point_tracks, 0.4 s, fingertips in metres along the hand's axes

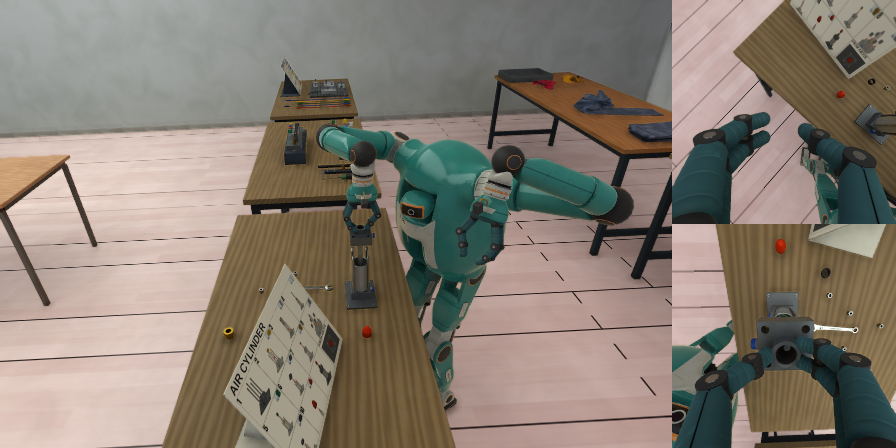R 77 8 1299, 0 86 51, -100 5 -7, 21, tips 0 -19 144, 12 20 146, -12 19 146. L 332 75 1034, -27 94 21, -67 -34 66, 30, tips 0 24 146, 12 -23 147, -12 -23 147. Base. Camera 940, -3 -86 -51
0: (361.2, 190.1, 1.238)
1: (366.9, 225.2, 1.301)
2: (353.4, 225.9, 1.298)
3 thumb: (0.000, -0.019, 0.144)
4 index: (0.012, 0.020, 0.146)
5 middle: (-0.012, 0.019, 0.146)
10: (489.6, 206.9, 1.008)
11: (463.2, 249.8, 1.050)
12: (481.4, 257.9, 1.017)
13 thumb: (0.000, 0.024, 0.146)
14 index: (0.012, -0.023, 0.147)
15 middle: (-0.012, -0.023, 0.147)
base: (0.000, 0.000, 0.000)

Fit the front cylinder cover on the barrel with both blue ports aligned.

0: (361.3, 201.1, 1.259)
1: (364.5, 235.2, 1.321)
2: (355.9, 235.7, 1.319)
3 thumb: (0.000, 0.012, 0.127)
4 index: (0.012, -0.006, 0.135)
5 middle: (-0.012, -0.006, 0.134)
10: (489.6, 206.8, 1.008)
11: (463.2, 249.7, 1.050)
12: (481.4, 257.8, 1.017)
13 thumb: (0.000, 0.025, 0.146)
